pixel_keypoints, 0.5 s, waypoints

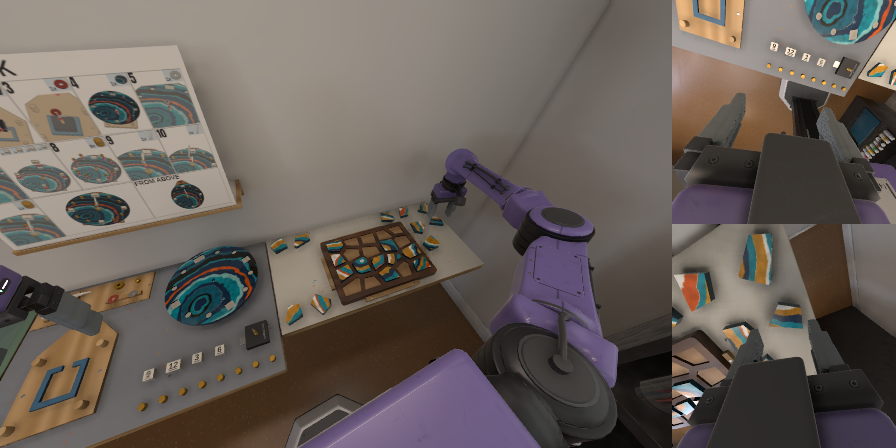R 383 -40 832, 0 69 73, 99 -7 7, 59. L -388 153 296, 0 69 72, 90 -31 30, 94. Base. Camera 632, 0 -69 -72

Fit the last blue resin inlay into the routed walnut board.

R609457539588494535608492535 L112612501 B500500500
